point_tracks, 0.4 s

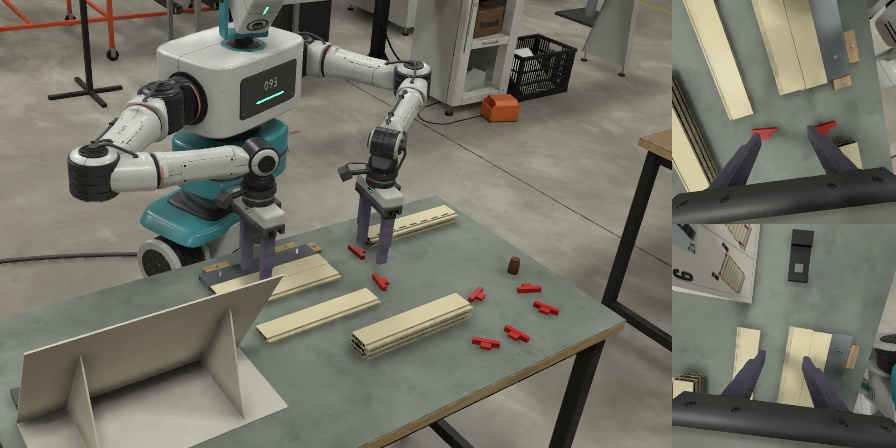R -163 97 1608, -8 86 50, -58 -45 68, 65. L 80 53 1770, -9 86 51, -44 -49 75, 82. Base. Camera 1006, 8 -86 -50
0: (256.6, 219.6, 1.548)
1: (265.7, 280.7, 1.579)
2: (244.7, 260.3, 1.637)
10: (376.9, 200.0, 1.709)
11: (360.1, 235.2, 1.808)
12: (381.7, 258.4, 1.732)
base: (0.000, 0.000, 0.000)

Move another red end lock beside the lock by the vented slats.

0: (256.5, 219.5, 1.548)
1: (265.7, 280.6, 1.579)
2: (244.7, 260.2, 1.637)
10: (384.1, 215.0, 1.682)
11: (368.6, 249.8, 1.783)
12: (388.0, 274.4, 1.704)
